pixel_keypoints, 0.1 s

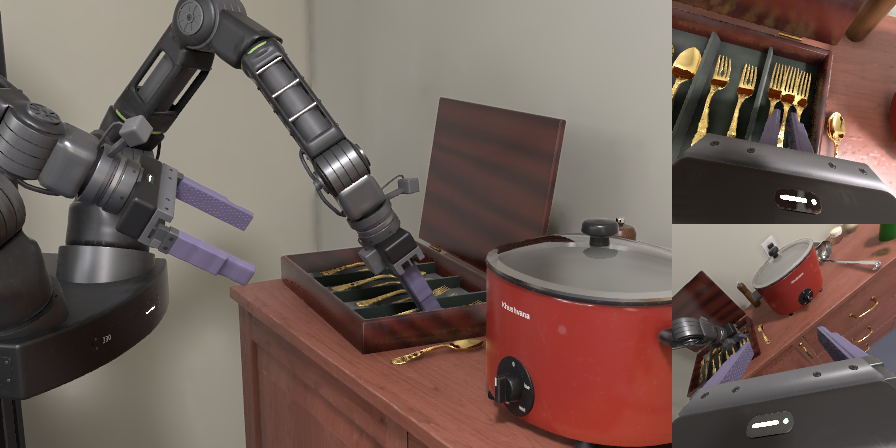R -110 23 1153, 84 43 34, 9 50 -86, 110. L 141 125 1518, 51 78 35, 34 20 -92, 16. Camera 498, -3 -98 -22

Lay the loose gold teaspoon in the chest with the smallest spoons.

R312461500404487500405574500 L553528499
